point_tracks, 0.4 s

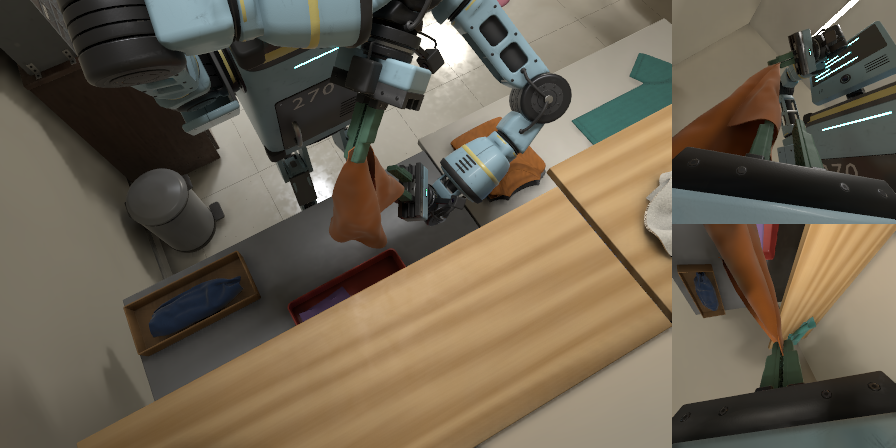R 27 -95 545, -27 88 39, 75 45 -49, 2. L 109 -85 776, -53 -21 -82, 6 -98 21, 24. Base. Camera 1045, -6 -37 -93
0: (384.2, 56.4, 0.498)
1: (348.9, 148.0, 0.550)
2: (361.9, 154.1, 0.540)
10: (416.4, 194.7, 0.875)
11: (393.4, 166.6, 0.780)
12: (392.7, 189.1, 0.771)
base: (0.000, 0.000, 0.000)

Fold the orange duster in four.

0: (384.2, 56.5, 0.498)
1: (348.7, 148.0, 0.551)
2: (362.3, 154.3, 0.539)
10: (415.8, 196.2, 0.872)
11: (396.1, 167.2, 0.775)
12: (389.7, 189.7, 0.771)
